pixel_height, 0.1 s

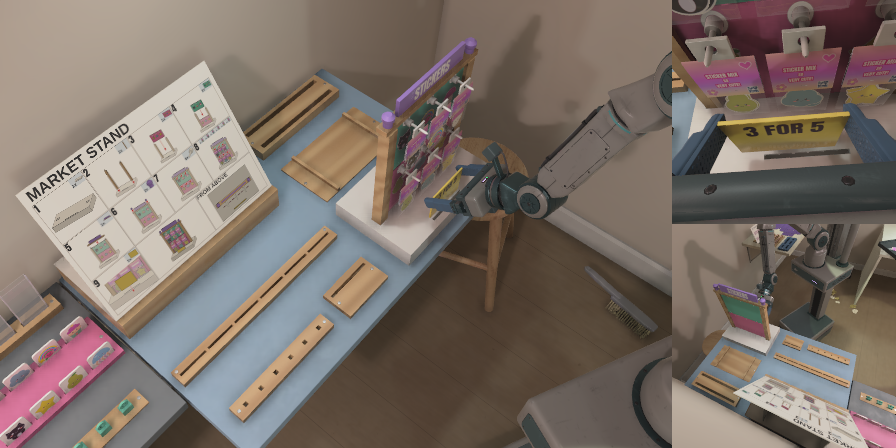R 229 1096 844, -62 58 53, 65 0 76, 99. Base. Camera 1218, 0 83 57, 100 -1 0

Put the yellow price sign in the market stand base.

R451185103500500500496 B500500500
